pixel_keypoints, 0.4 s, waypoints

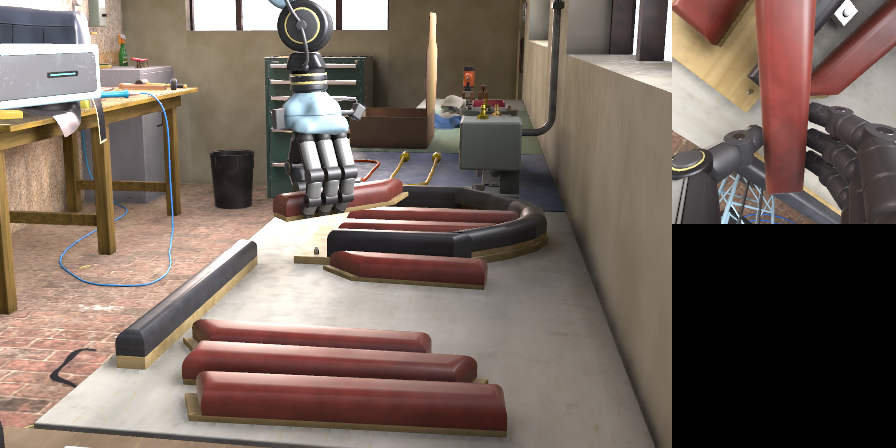R -35 -40 1432, 5 98 19, 49 14 -86, 39, tips 0 -32 174, 30 29 177, 0 31 177, -30 32 177. Camera 394, 0 -98 -22

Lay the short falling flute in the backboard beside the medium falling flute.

R462355551465456545464461552t500526491i500487497m500485496r500482495
